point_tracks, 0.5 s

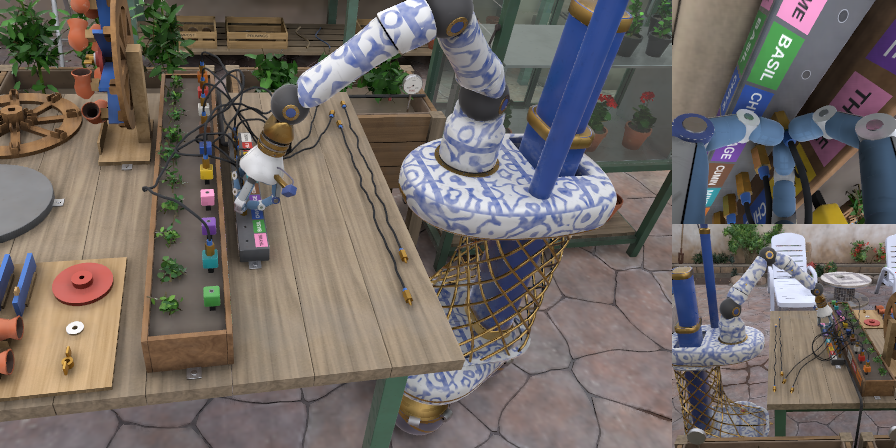R -191 -35 1211, -42 75 51, -89 -23 -40, 8, tips 0 -9 130, 11 7 133, -13 7 133. Base. Camera 805, 9 -77 -63
0: (264.3, 160.1, 1.150)
1: (250.2, 207.9, 1.217)
2: (237.3, 204.7, 1.206)
3: (0.000, -0.009, 0.130)
4: (0.011, 0.007, 0.133)
5: (-0.013, 0.007, 0.133)
base: (0.000, 0.000, 0.000)

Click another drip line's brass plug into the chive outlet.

0: (270.0, 153.1, 1.143)
1: (260.3, 202.9, 1.214)
2: (237.9, 197.1, 1.194)
3: (0.000, -0.021, 0.132)
4: (0.019, 0.011, 0.132)
5: (-0.021, 0.012, 0.132)
